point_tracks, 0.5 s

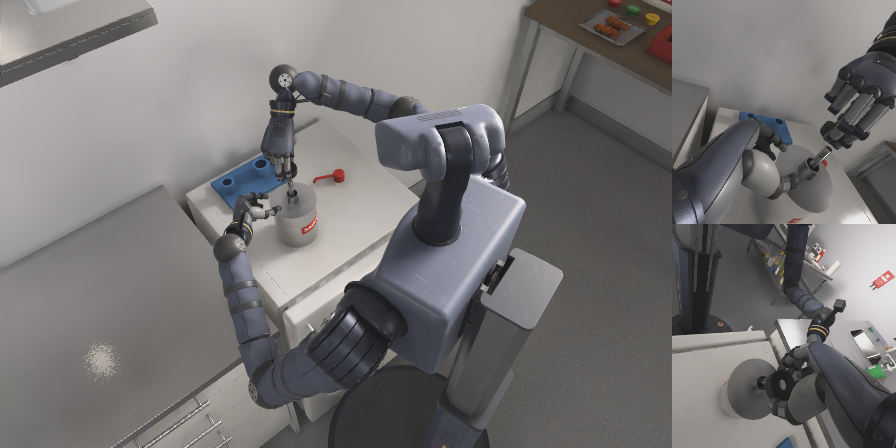R -123 -142 1349, 3 61 79, -19 78 -60, 38, tips 14 20 124, 23 73 125, 7 74 125, -10 42 56, -22 42 51. L -170 -54 1364, 69 -21 70, 66 59 -47, 22, tips 15 -21 125, 15 -73 126, 6 -43 74, -10 -40 66, -21 -39 60. Base. Camera 1220, -3 -61 -79
0: (282.1, 132.5, 1.254)
1: (289.9, 159.5, 1.366)
2: (284.4, 175.8, 1.332)
3: (0.014, 0.020, 0.124)
4: (0.023, 0.073, 0.125)
5: (0.007, 0.074, 0.125)
6: (-0.010, 0.042, 0.056)
7: (-0.022, 0.042, 0.051)
10: (231.3, 210.8, 1.280)
11: (274.3, 206.6, 1.354)
12: (264.7, 197.5, 1.374)
13: (0.015, -0.021, 0.125)
14: (0.015, -0.073, 0.126)
15: (0.006, -0.043, 0.074)
16: (-0.010, -0.040, 0.066)
17: (-0.021, -0.039, 0.060)
base: (0.000, 0.000, 0.000)

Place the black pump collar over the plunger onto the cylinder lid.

0: (283.0, 138.7, 1.244)
1: (289.8, 167.4, 1.352)
2: (286.7, 179.9, 1.326)
3: (0.017, 0.039, 0.120)
4: (0.022, 0.063, 0.123)
5: (0.007, 0.065, 0.122)
6: (-0.011, 0.042, 0.056)
7: (-0.021, 0.041, 0.051)
10: (233.4, 212.2, 1.285)
11: (276.1, 208.2, 1.359)
12: (266.4, 199.0, 1.379)
14: (0.016, -0.073, 0.125)
17: (-0.021, -0.040, 0.059)
